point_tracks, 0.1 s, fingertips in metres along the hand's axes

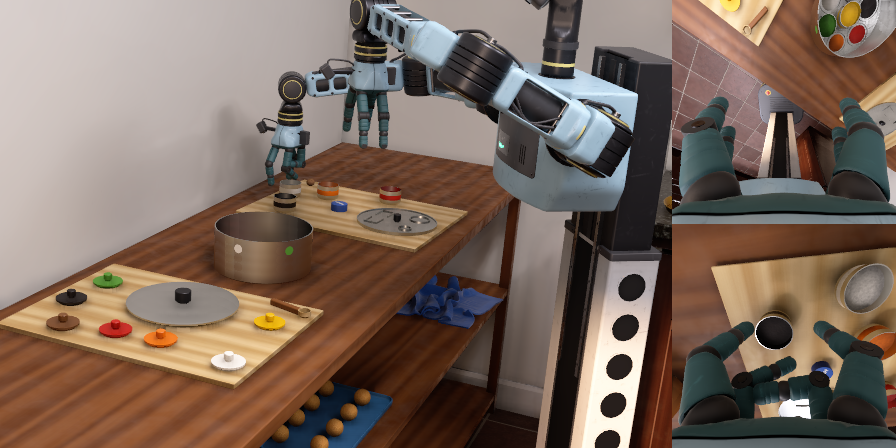R -118 -109 2520, -7 95 30, 51 -23 83, 61, tips 19 -39 131, 19 39 132, -19 -19 83, -19 6 118. L 53 -168 1943, -6 95 30, -21 -31 93, 112, tips 19 66 131, 19 -66 131, -19 -66 131, -19 66 131. Base. Camera 1536, 6 -95 -30
0: (288.7, 128.3, 2.484)
1: (276.5, 180.7, 2.486)
2: (295.0, 174.3, 2.553)
3 thumb: (0.019, -0.039, 0.131)
4 index: (0.019, 0.039, 0.132)
5 middle: (-0.019, -0.019, 0.083)
6 ring: (-0.019, 0.006, 0.118)
10: (368.5, 67.1, 1.907)
11: (355.5, 123.9, 2.004)
12: (372.6, 140.3, 1.882)
13 thumb: (0.019, 0.066, 0.131)
14 index: (0.019, -0.066, 0.131)
15 middle: (-0.019, -0.066, 0.131)
16 ring: (-0.019, 0.066, 0.131)
base: (0.000, 0.000, 0.000)

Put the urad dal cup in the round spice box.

0: (295.2, 126.6, 2.552)
1: (282.1, 177.2, 2.558)
2: (302.7, 171.5, 2.621)
4 index: (0.019, 0.038, 0.132)
5 middle: (-0.019, -0.021, 0.086)
6 ring: (-0.019, 0.010, 0.116)
10: (368.5, 67.1, 1.907)
11: (355.4, 123.8, 2.004)
12: (372.6, 140.3, 1.882)
